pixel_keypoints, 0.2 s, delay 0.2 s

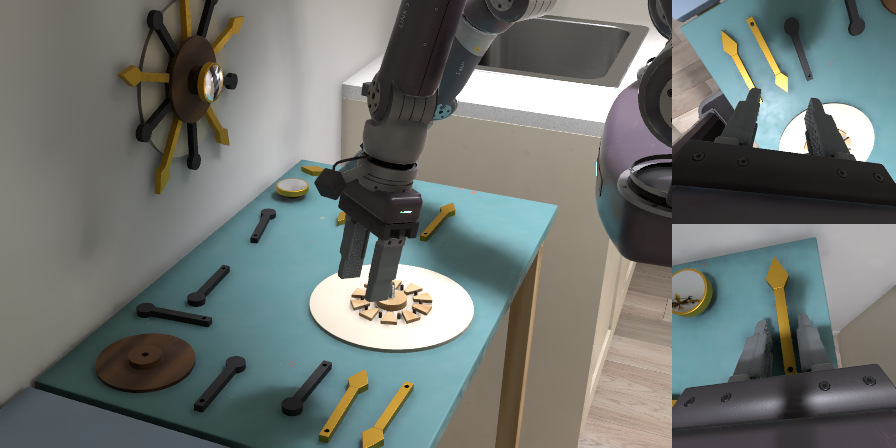R 27 -100 1790, -65 53 54, 37 -41 84, 30. L 33 65 1151, -18 91 37, -52 -40 75, 50. Base. Camera 1550, 1 -89 -45

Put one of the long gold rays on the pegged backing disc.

R558361500512421507515415493 L547439500511559500543598500
